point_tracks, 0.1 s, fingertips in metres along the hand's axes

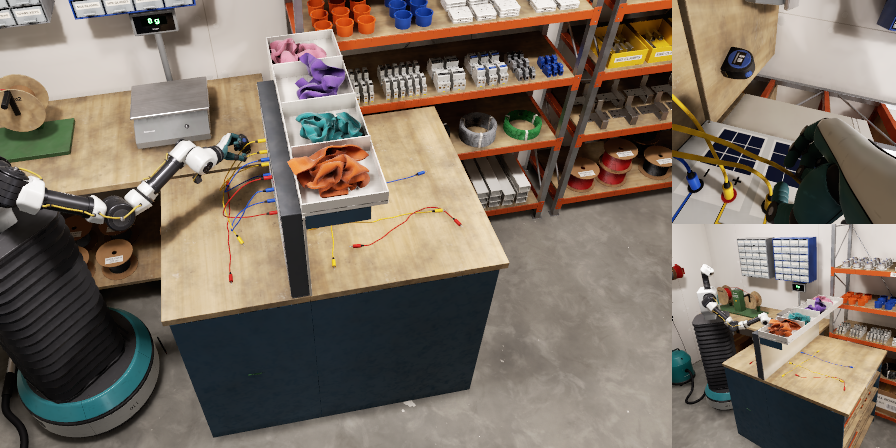R -319 -257 2293, 84 10 53, -28 -76 59, 8, tips 18 31 106, 18 64 108, 6 44 74, -10 40 66, -22 39 59. Base. Camera 1691, -3 -68 -73
0: (213.8, 145.5, 2.229)
1: (246.3, 153.7, 2.285)
2: (244.7, 148.2, 2.301)
3 thumb: (0.018, 0.031, 0.106)
4 index: (0.018, 0.064, 0.108)
5 middle: (0.006, 0.044, 0.074)
6 ring: (-0.010, 0.040, 0.066)
7 little: (-0.022, 0.039, 0.059)
base: (0.000, 0.000, 0.000)

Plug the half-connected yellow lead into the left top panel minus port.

0: (213.8, 147.4, 2.236)
1: (247.0, 153.2, 2.287)
2: (245.5, 148.3, 2.301)
3 thumb: (0.018, 0.032, 0.106)
4 index: (0.019, 0.059, 0.108)
6 ring: (-0.010, 0.041, 0.065)
7 little: (-0.021, 0.040, 0.059)
